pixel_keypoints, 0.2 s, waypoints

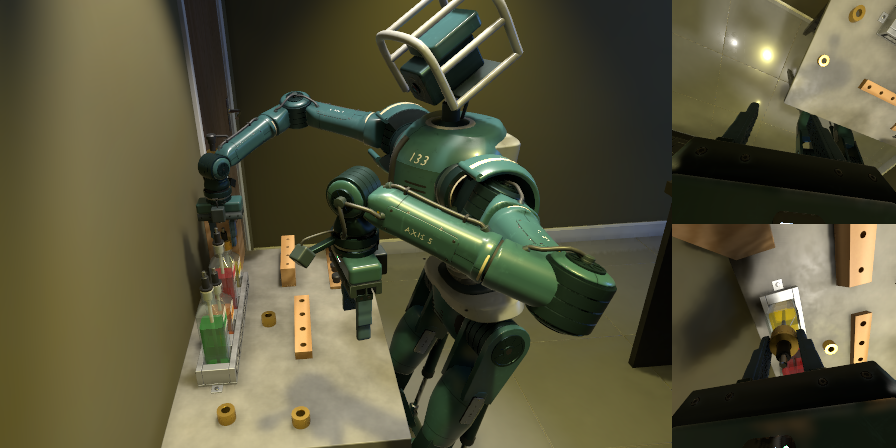R -291 46 1391, 4 89 45, 100 -6 4, 35. L 31 143 820, 3 90 44, -25 -42 87, 68. Base. Camera 821, -3 -89 -45

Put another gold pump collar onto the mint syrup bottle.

R383462500377525500401524500 L518535500 B500500500
